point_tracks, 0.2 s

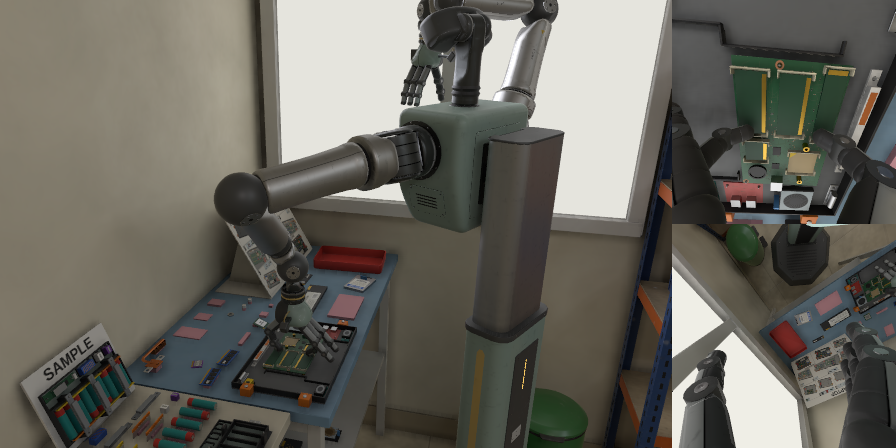R 258 -362 1575, 0 94 33, -70 23 -67, 126, tips 0 -75 145, 23 74 147, 0 74 147, -23 74 147. L -106 322 1393, -1 94 34, -97 -10 24, 61, tips 0 40 135, 23 -102 129, 0 -39 136, -23 -103 129. Base. Camera 790, 0 -94 -34
0: (427.7, 52.9, 1.535)
1: (439.8, 94.7, 1.624)
2: (409.5, 98.8, 1.526)
3: (0.000, -0.075, 0.145)
4: (0.023, 0.074, 0.147)
5: (0.000, 0.074, 0.147)
6: (-0.023, 0.074, 0.147)
10: (292.4, 307.9, 1.353)
11: (278.0, 347.6, 1.403)
12: (308.2, 352.5, 1.383)
13: (0.000, 0.040, 0.135)
14: (0.023, -0.102, 0.129)
15: (0.000, -0.039, 0.136)
16: (-0.023, -0.103, 0.129)
base: (0.000, 0.000, 0.000)

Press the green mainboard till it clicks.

0: (426.9, 52.6, 1.535)
1: (439.3, 94.5, 1.624)
2: (408.9, 98.6, 1.526)
10: (292.1, 309.4, 1.355)
11: (280.0, 349.4, 1.403)
12: (306.1, 353.6, 1.386)
13: (0.000, 0.034, 0.130)
14: (0.023, -0.103, 0.129)
15: (0.000, -0.032, 0.130)
